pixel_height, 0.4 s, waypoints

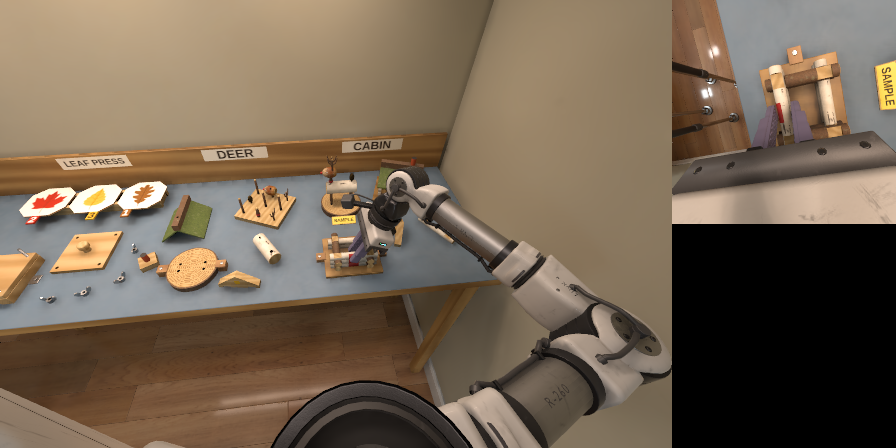R 45 547 419, -41 91 -4, -11 0 99, 20. Base. Camera 601, 0 73 69, 100 0 0

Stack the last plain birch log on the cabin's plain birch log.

R354250062500500500506
